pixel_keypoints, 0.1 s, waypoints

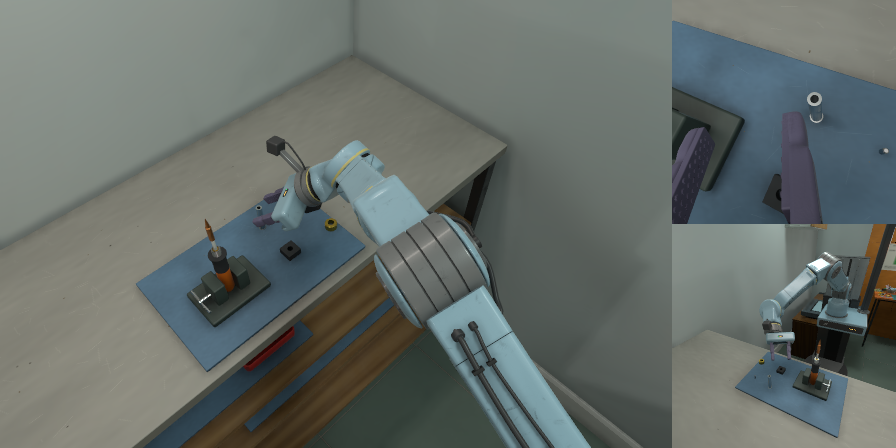R -121 -44 941, -78 21 59, 26 -75 61, 46. Base. Camera 825, -2 -63 -78

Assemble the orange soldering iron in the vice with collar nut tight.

R481435524428477525440440523 B500500500
